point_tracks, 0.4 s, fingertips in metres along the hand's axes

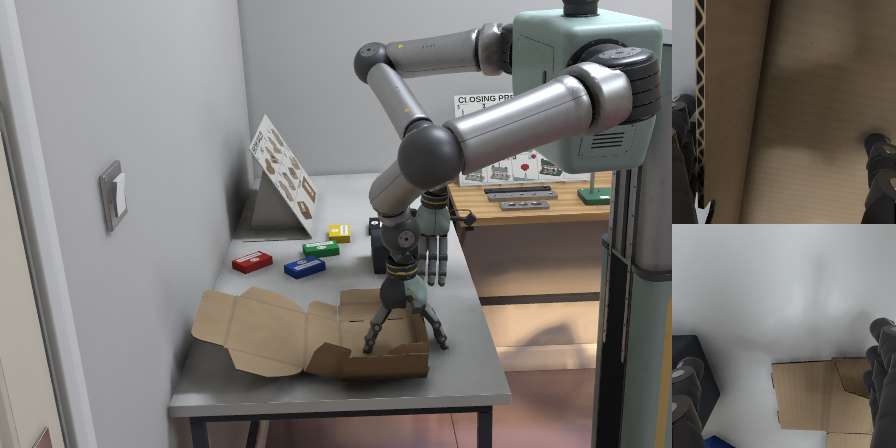R 208 89 1830, -5 91 42, 2 42 -91, 126, tips 0 -76 145, 23 74 147, 0 74 147, -23 74 147. L 138 235 1607, 7 94 35, -99 11 -11, 126, tips 0 76 145, 23 -74 147, 0 -74 147, -23 -74 147. Base. Camera 1598, -6 -94 -34
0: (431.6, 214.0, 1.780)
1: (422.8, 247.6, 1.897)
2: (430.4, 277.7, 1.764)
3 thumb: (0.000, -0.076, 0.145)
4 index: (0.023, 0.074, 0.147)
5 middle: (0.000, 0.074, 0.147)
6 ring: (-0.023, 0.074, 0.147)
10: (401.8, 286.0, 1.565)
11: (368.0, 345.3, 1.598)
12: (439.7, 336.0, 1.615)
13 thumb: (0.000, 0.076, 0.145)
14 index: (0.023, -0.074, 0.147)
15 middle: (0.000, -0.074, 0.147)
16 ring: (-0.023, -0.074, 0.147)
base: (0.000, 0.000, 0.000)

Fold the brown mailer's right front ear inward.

0: (409.5, 229.2, 1.781)
1: (402.1, 261.9, 1.898)
2: (408.3, 293.0, 1.765)
10: (401.1, 291.1, 1.564)
11: (373.2, 351.8, 1.598)
12: (440.0, 339.1, 1.612)
13 thumb: (0.000, 0.060, 0.150)
14 index: (0.023, -0.073, 0.147)
15 middle: (0.000, -0.073, 0.147)
16 ring: (-0.023, -0.074, 0.148)
